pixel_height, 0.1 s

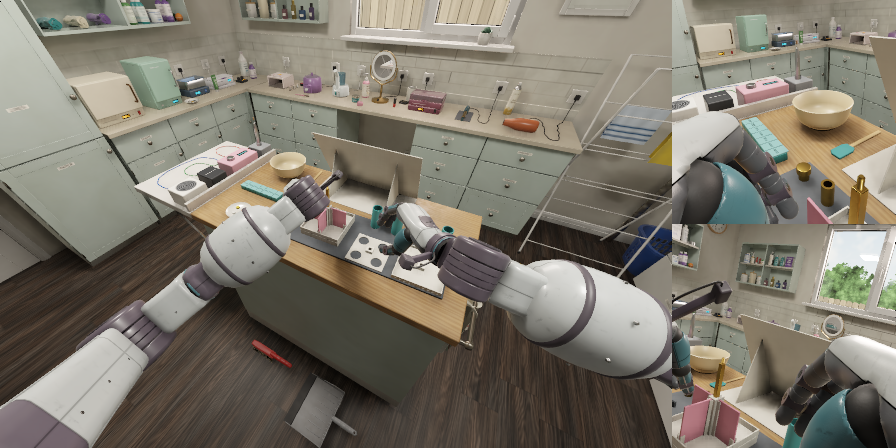R 125 445 438, -37 83 43, 7 -43 90, 50, tips 22 23 153, 30 93 155, 6 94 154. L -84 507 636, 24 87 43, 73 13 -67, 11, tips 21 -42 153, 30 -74 155, 6 -73 154. Base. Head 0 43. Camera 648, 0 68 73, 100 0 0

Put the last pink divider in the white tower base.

R384234202500500500501t500499500i500500500m500500500 L305203142497519507499t500499500m500500500 B500500500
